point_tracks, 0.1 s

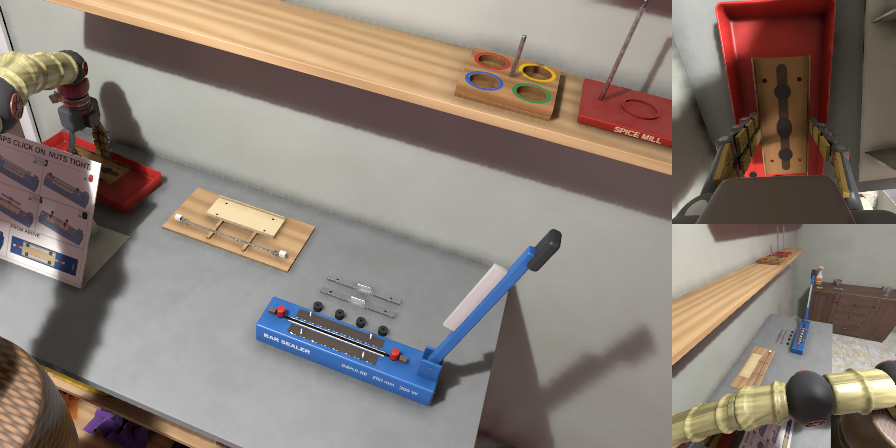R -671 -176 1593, -9 73 68, -45 58 -68, 77. Base. Camera 1081, 9 -73 -68
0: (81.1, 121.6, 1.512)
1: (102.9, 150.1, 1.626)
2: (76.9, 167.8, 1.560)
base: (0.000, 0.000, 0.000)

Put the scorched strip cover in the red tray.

0: (82.7, 132.3, 1.536)
1: (105.4, 158.8, 1.654)
2: (77.1, 178.5, 1.581)
